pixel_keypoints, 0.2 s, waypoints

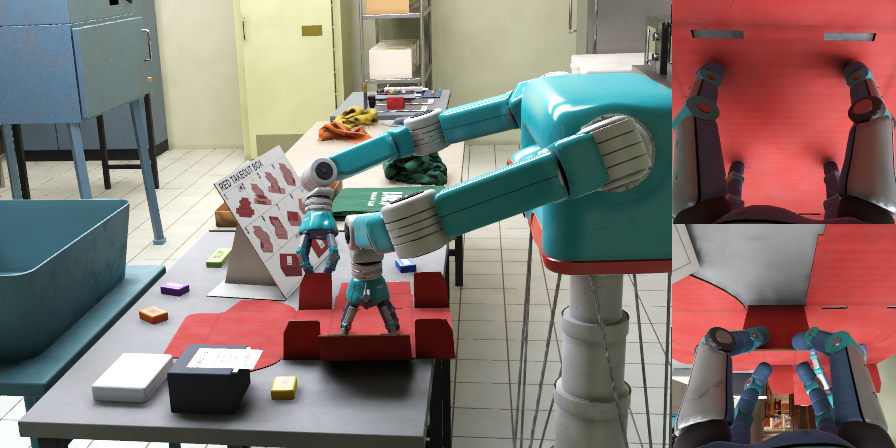R -36 100 1936, 1 97 -25, 64 -20 -74, 40, tips 0 -27 123, 19 0 121, 0 27 123, -26 0 123. L 65 219 1761, 4 96 28, -75 22 -63, 126, tips 0 72 123, 72 0 123, 0 -72 123, -73 0 123. Base. Camera 714, -4 -96 -28

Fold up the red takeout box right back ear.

R479488477471573488490571485t500500500i502500501m500500500r500500500 L531589502507692504557660500t500495502i492500503m500506503r502500501 B500500500
